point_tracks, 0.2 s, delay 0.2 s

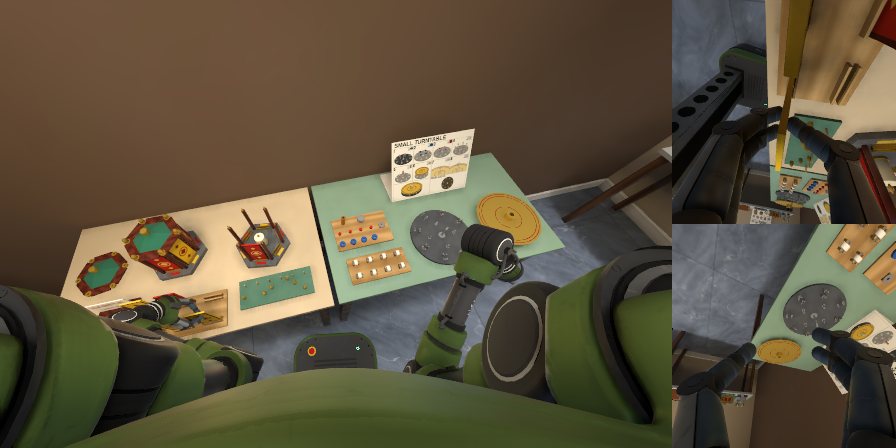R 437 122 695, 28 17 94, -75 -57 33, 61, tips 0 -40 145, 12 38 147, -12 38 147. L -489 325 837, 35 49 80, -23 -79 58, 1, tips 0 11 145, 12 -8 146, -12 -8 147. Base. Head -3 60. Camera 1823, 0 -50 -87
0: (499.7, 264.2, 0.581)
1: (497.8, 273.6, 0.681)
2: (471.3, 256.1, 0.708)
3: (0.000, -0.040, 0.145)
4: (0.012, 0.038, 0.147)
5: (-0.012, 0.038, 0.147)
10: (164.7, 308.5, 0.741)
11: (196.5, 312.1, 0.843)
12: (195.8, 318.3, 0.831)
13: (0.000, 0.011, 0.145)
14: (0.012, -0.008, 0.146)
15: (-0.012, -0.008, 0.147)
base: (0.000, 0.000, 0.000)
head: (-0.054, 1.049)

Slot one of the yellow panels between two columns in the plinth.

0: (499.7, 264.2, 0.581)
1: (497.9, 273.7, 0.681)
2: (471.3, 256.0, 0.708)
4: (0.012, 0.039, 0.147)
5: (-0.012, 0.039, 0.147)
10: (159.5, 305.3, 0.719)
11: (192.8, 309.7, 0.821)
12: (192.1, 315.5, 0.809)
13: (0.000, 0.001, 0.140)
14: (0.012, 0.000, 0.143)
15: (-0.012, 0.001, 0.143)
